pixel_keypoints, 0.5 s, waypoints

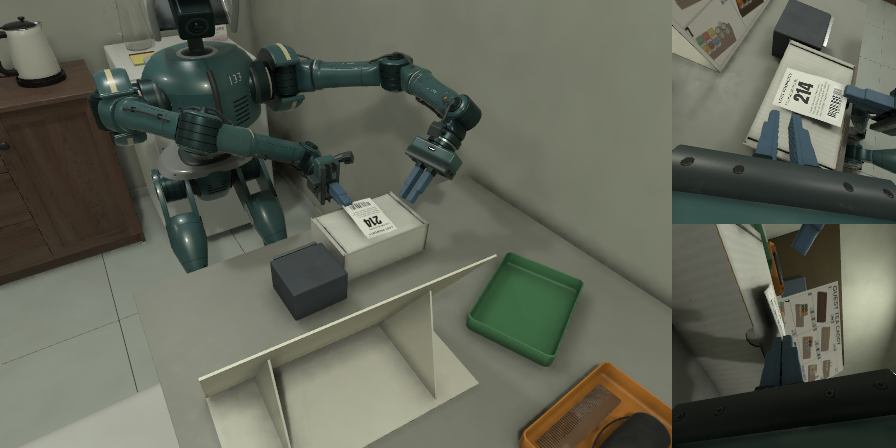R 23 -48 1005, 49 61 -63, 4 -73 -68, 0. L 158 -63 957, -54 84 7, -64 -47 61, 13. Base. Camera 681, 0 -79 -62

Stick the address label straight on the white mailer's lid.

R484425499509474502509460497 L593394497 B500500500
